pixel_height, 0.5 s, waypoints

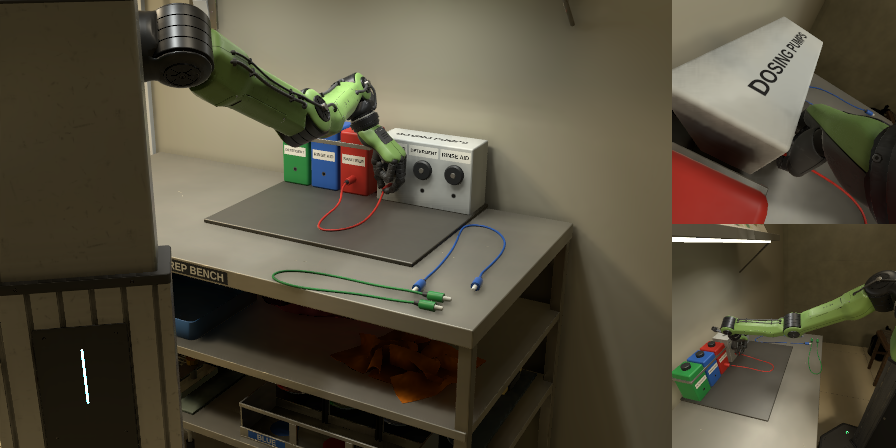R 108 595 1854, -10 98 17, 84 17 -52, 8, tips 13 40 123, 24 65 127, 4 61 126, -10 41 62. Base. Camera 654, 0 35 94, 100 0 0

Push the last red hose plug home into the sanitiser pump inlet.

R384179065503498499492t503507497i499488497m502491497r500500501 B500500500
